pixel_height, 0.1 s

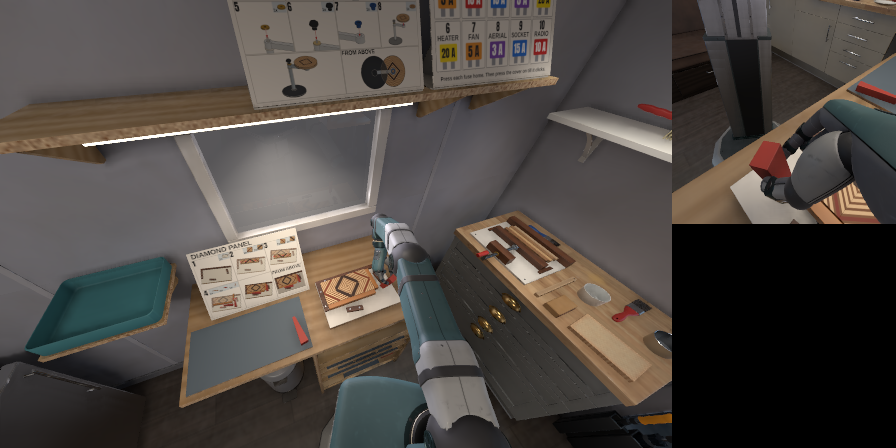R 220 814 500, 51 81 -30, -65 14 -75, 12, tips 16 28 124, 15 66 125, 7 45 63. Base. Camera 942, 0 70 71, 100 0 0

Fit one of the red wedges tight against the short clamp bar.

R388280113499500500488t501512497i502487496m500500500
